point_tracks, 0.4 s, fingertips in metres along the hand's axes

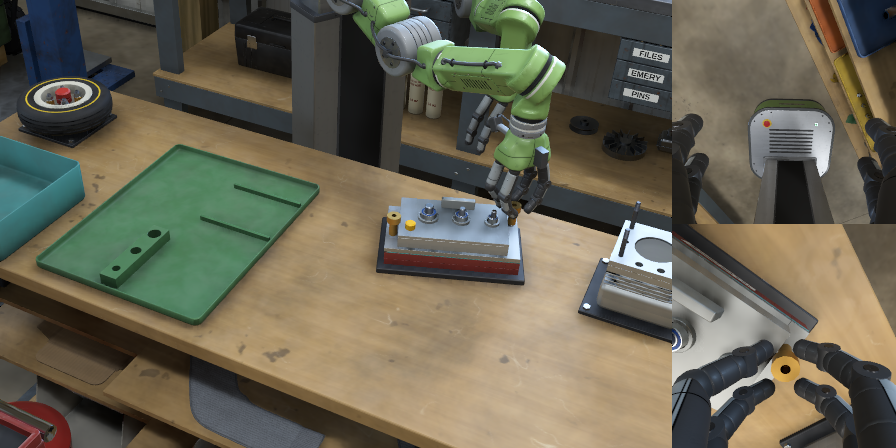R 316 -36 1549, -1 80 59, 86 -29 41, 15, tips 19 -16 146, 18 16 146, -18 16 147, -18 -16 147. L 348 -189 1826, -2 80 60, -84 31 -45, 126, tips 18 74 147, 18 -74 147, -18 -74 147, -18 74 147. Base. Camera 984, 2 -80 -60
0: (523.2, 144.4, 1.478)
1: (505.8, 205.4, 1.541)
2: (521.3, 199.8, 1.556)
3 thumb: (0.019, -0.016, 0.146)
4 index: (0.018, 0.016, 0.146)
5 middle: (-0.018, 0.016, 0.147)
6 ring: (-0.018, -0.016, 0.147)
10: (509.7, 80.8, 1.755)
11: (474.7, 141.9, 1.794)
12: (527.6, 123.4, 1.859)
13 thumb: (0.018, 0.074, 0.147)
14 index: (0.018, -0.074, 0.147)
15 middle: (-0.018, -0.074, 0.147)
16 ring: (-0.018, 0.074, 0.147)
base: (0.000, 0.000, 0.000)

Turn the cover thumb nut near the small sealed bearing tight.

0: (523.5, 144.6, 1.478)
1: (514.8, 208.5, 1.535)
2: (512.7, 197.0, 1.564)
4 index: (0.018, 0.016, 0.147)
5 middle: (-0.018, 0.016, 0.146)
6 ring: (-0.018, -0.016, 0.146)
10: (509.6, 80.7, 1.755)
11: (474.7, 141.9, 1.794)
12: (527.6, 123.4, 1.859)
